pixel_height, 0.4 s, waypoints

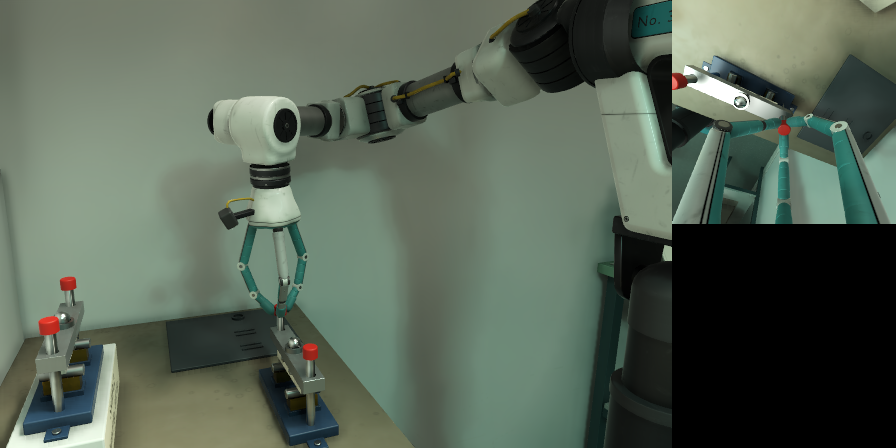R -90 297 748, 3 100 9, -31 -8 95, 12, tips 0 -11 197, 10 5 198, -13 8 199. Base. Camera 416, 0 21 98, 100 0 0

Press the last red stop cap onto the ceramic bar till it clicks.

R278311113500500500509t500521492i472485486m530483486 B500500500
